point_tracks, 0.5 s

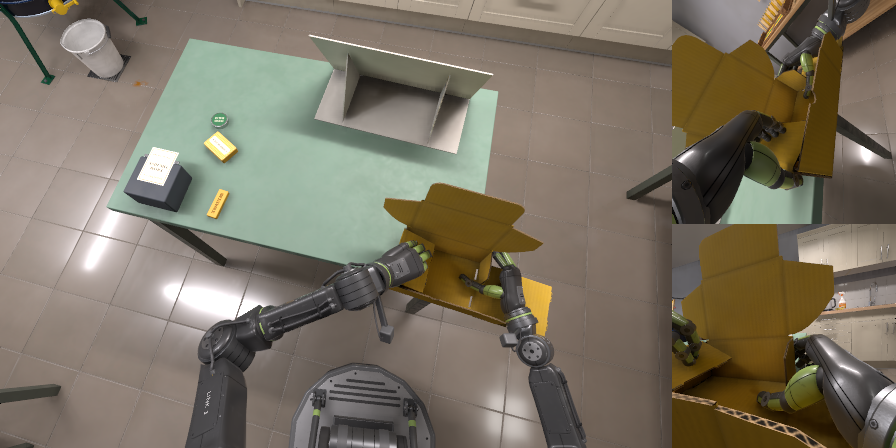R 337 99 891, -59 -39 70, 34 -91 -22, 70, tips 31 9 125, 21 96 125, 4 93 125, -12 89 122, -27 89 109. L 153 103 847, 7 6 100, -92 38 4, 72, tips 16 -7 126, 21 -94 127, 4 -95 125, -13 -94 122, -28 -95 107. Base. Camera 909, -4 -34 -94
0: (520.3, 289.0, 0.807)
1: (465.7, 279.8, 0.901)
2: (481.3, 246.9, 0.881)
3: (0.031, 0.009, 0.125)
4: (0.021, 0.096, 0.125)
5: (0.004, 0.093, 0.125)
6: (-0.012, 0.089, 0.122)
7: (-0.027, 0.089, 0.109)
10: (407.5, 271.0, 0.727)
11: (382.6, 275.0, 0.849)
12: (419.6, 259.9, 0.845)
13: (0.016, -0.007, 0.126)
14: (0.021, -0.094, 0.127)
15: (0.004, -0.095, 0.125)
16: (-0.013, -0.094, 0.122)
17: (-0.028, -0.095, 0.107)
base: (0.000, 0.000, 0.000)

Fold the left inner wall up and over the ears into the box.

0: (517.3, 289.5, 0.812)
1: (463.3, 282.2, 0.909)
2: (479.6, 246.2, 0.886)
3: (0.015, 0.000, 0.125)
4: (0.021, 0.095, 0.125)
7: (-0.027, 0.090, 0.109)
10: (409.7, 263.4, 0.731)
11: (390.3, 258.2, 0.853)
12: (416.6, 257.0, 0.849)
13: (0.016, -0.024, 0.125)
14: (0.021, -0.083, 0.127)
15: (0.004, -0.087, 0.125)
16: (-0.013, -0.089, 0.122)
17: (-0.028, -0.091, 0.109)
